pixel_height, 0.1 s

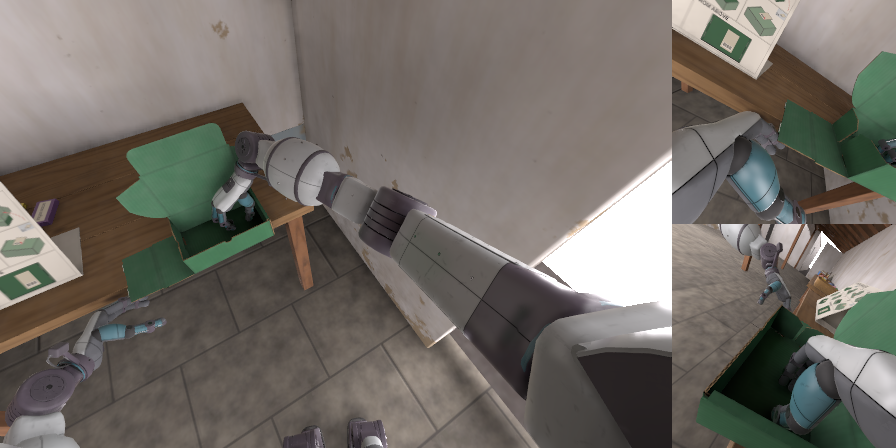R -304 720 518, -1 100 -1, -86 -1 -52, 34, tips 21 31 153, 29 85 154, 5 86 155. L -507 760 244, 64 51 57, 75 -26 -61, 97, tips 22 1 153, 30 -117 154, 6 -116 154. Base. Camera 744, 0 82 57, 100 0 0

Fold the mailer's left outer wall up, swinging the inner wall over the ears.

R240221015499500501501t499499500i500500500m500500500 L139306014505509506482t499489500i500511500m500511500 B500500500
